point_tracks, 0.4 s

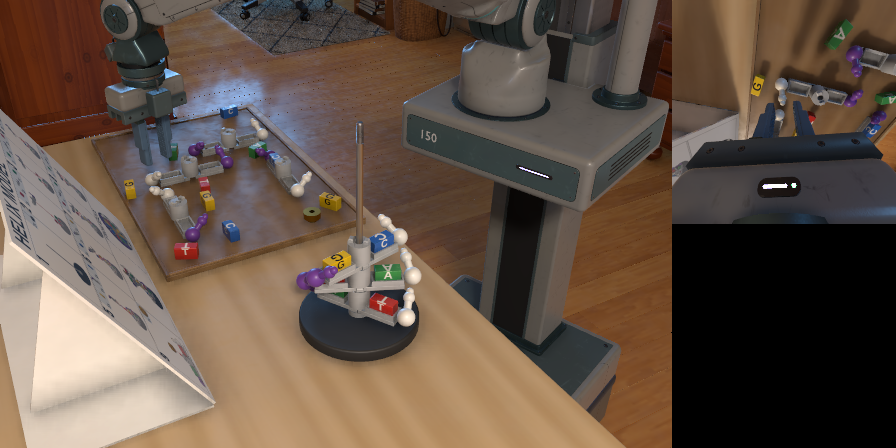R -285 -112 1159, 1 84 54, 70 -39 60, 26. Camera 598, -1 -84 -54
0: (143.1, 80.0, 1.095)
1: (142.5, 156.9, 1.146)
2: (166.9, 147.2, 1.173)

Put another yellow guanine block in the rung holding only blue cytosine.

0: (112.6, 90.5, 1.088)
1: (110.7, 164.8, 1.146)
2: (140.5, 160.1, 1.159)
